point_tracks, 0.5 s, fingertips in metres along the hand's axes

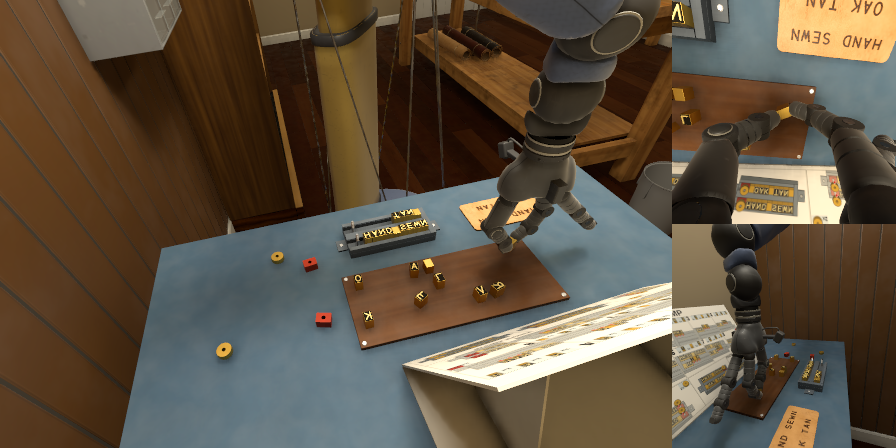R 309 28 627, 10 73 68, 97 -23 11, 64, tips 0 -17 177, 15 15 178, -15 125 156. Base. Camera 528, -10 -73 -68
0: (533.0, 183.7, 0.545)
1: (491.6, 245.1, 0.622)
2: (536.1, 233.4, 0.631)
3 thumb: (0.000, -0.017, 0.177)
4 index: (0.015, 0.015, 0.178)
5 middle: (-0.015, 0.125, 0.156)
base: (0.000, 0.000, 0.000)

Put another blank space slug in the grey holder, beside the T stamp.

0: (489.3, 154.6, 0.547)
1: (461.6, 222.5, 0.617)
2: (489.9, 205.8, 0.640)
3 thumb: (0.000, -0.010, 0.174)
4 index: (0.015, 0.002, 0.173)
5 middle: (-0.015, 0.127, 0.155)
